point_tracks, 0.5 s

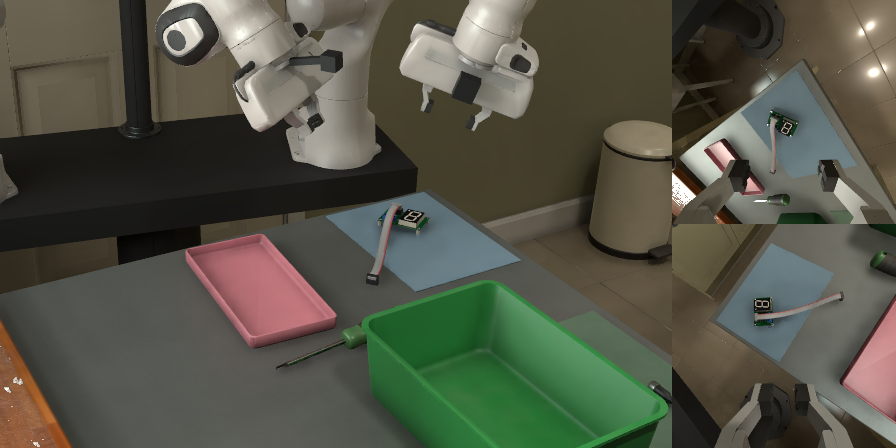R -38 -152 1616, 52 83 21, -45 48 -75, 19. L 176 -171 1651, -34 79 51, 93 35 7, 60. Camera 799, 3 -88 -47
0: (266.6, 53.3, 1.591)
1: (315.4, 116.8, 1.631)
2: (303.2, 127.2, 1.601)
10: (481.4, 43.1, 1.590)
11: (473.6, 121.1, 1.654)
12: (425.4, 102.3, 1.648)

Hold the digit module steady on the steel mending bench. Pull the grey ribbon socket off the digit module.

0: (298.2, 80.8, 1.646)
1: (353.6, 136.2, 1.672)
2: (343.0, 146.2, 1.642)
10: (475.1, 85.3, 1.569)
11: (449.4, 165.5, 1.610)
12: (424.6, 131.6, 1.658)
